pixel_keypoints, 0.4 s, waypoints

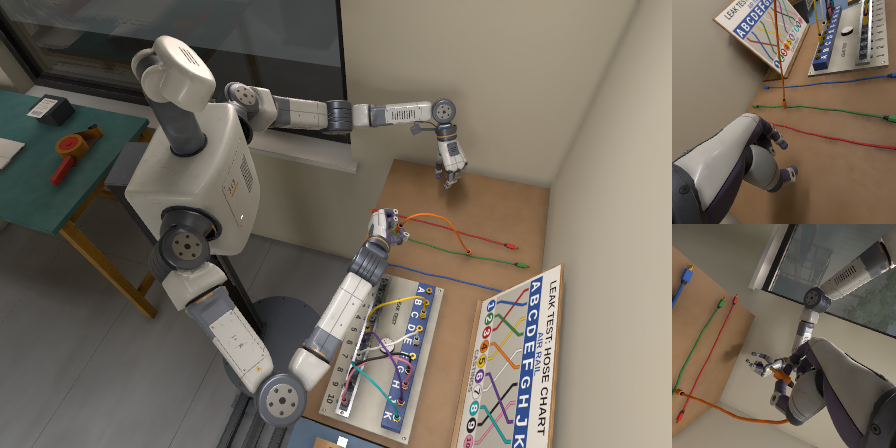R 174 3 1142, 83 -17 53, -50 -66 56, 2, tips 22 34 106, 19 57 107, 6 46 62, -10 44 56, -23 42 51. L 339 -138 1409, -3 59 80, -39 -75 54, 17, tips 15 -25 124, 15 -69 125, 7 -44 74, -10 -40 66, -21 -39 60. Base. Camera 1203, -8 -58 -81

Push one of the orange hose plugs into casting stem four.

R529515503567504504564499500t498511495i502489494m500500500r500500500l500500500 L615393499603428500609440500t500500500i500500500m500500500r500500500l501500499 B500500500
